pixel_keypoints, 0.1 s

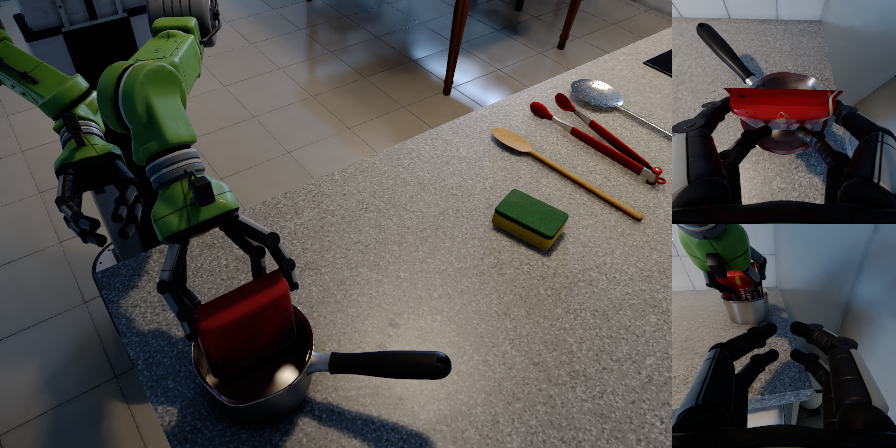R -304 2 717, 43 76 -49, -90 30 -32, 13, tips 18 -15 146, 18 14 147, -18 15 147, -18 -14 147. L -111 90 604, 41 91 3, -84 39 -38, 102, tips 18 58 146, 18 -60 146, -18 -22 145, -18 22 145. Camera 601, 1 -70 -72

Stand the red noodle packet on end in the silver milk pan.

R254407500284497499262506501t500500500i500500500m500500500r500500500 L358477507357654512442590502t500474500i501540498m500500500r500500500
